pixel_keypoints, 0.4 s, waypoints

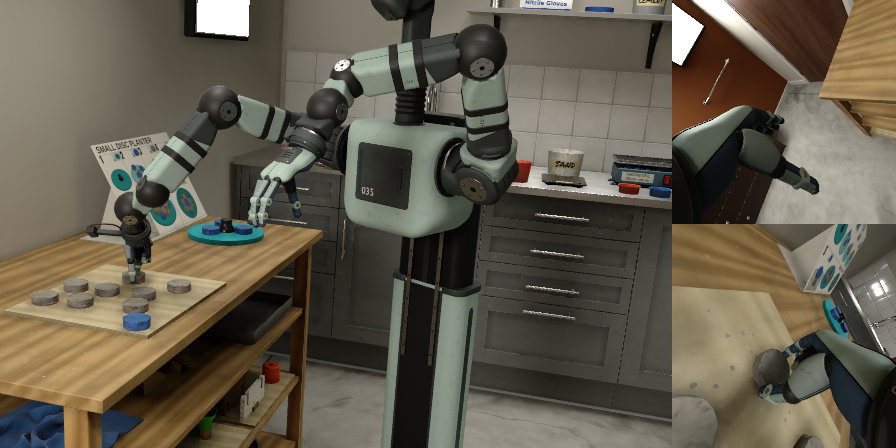R -460 114 1681, -5 97 23, -7 -24 97, 31, tips 13 9 105, 13 67 105, 5 37 60, -8 34 54. L -100 -14 1218, -6 97 23, 68 -13 73, 81, tips 13 10 103, 18 -89 104, 3 -89 105, -11 -90 102. Base. Camera 549, 6 -97 -23

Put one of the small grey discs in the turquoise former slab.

R300480499300560504303553495t501518497i502482497m500500495r500500497 L442379500461481500417492500 B500500500
